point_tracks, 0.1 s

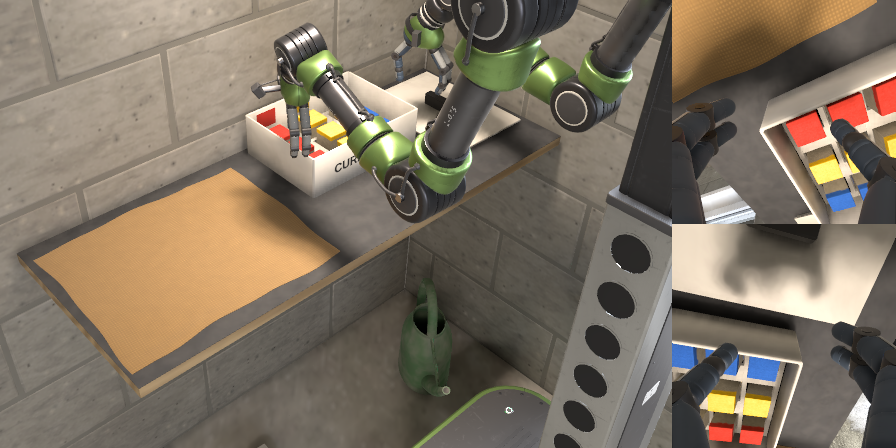R 188 -320 1808, 0 78 62, 86 32 -40, 83, tips 0 -51 146, 12 49 147, -12 50 147. L -81 -176 1623, -2 79 62, -20 -61 77, 84, tips 0 51 146, 12 -50 146, -12 -50 146. Base. Camera 1025, 1 -78 -63
0: (423.0, 29.6, 1.733)
1: (398.7, 74.0, 1.828)
2: (440.4, 85.5, 1.787)
3: (0.000, -0.051, 0.146)
4: (0.012, 0.049, 0.147)
5: (-0.012, 0.050, 0.147)
10: (294.1, 81.8, 1.549)
11: (290.7, 121.9, 1.663)
12: (298.9, 149.2, 1.583)
13: (0.000, 0.051, 0.146)
14: (0.012, -0.050, 0.146)
15: (-0.012, -0.050, 0.146)
base: (0.000, 0.000, 0.000)

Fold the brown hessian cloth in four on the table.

0: (423.1, 29.6, 1.733)
1: (398.7, 74.0, 1.828)
2: (440.5, 85.5, 1.787)
3: (0.000, -0.050, 0.146)
5: (-0.012, 0.050, 0.146)
10: (282.7, 86.9, 1.534)
11: (276.3, 127.9, 1.646)
12: (292.7, 154.2, 1.570)
